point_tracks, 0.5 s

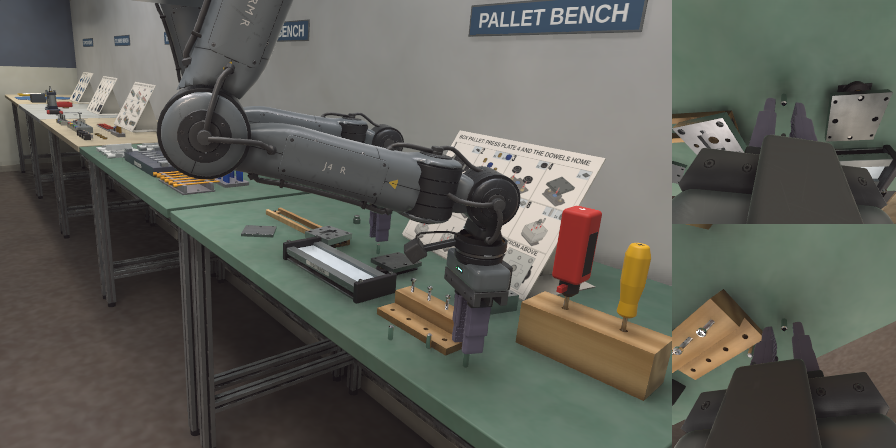R 187 163 741, -4 96 29, 20 29 -93, 22. L 98 22 1182, -4 96 29, 35 29 -89, 22. Base. Camera 408, 4 -96 -29
0: (476.8, 258.8, 0.706)
1: (460.4, 330.6, 0.761)
2: (473.5, 345.4, 0.721)
10: (381.4, 181.1, 1.146)
11: (382.0, 235.7, 1.163)
12: (374.2, 230.1, 1.200)
base: (0.000, 0.000, 0.000)

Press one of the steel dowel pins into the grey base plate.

10: (381.1, 192.1, 1.154)
11: (381.7, 246.2, 1.170)
12: (373.9, 240.4, 1.208)
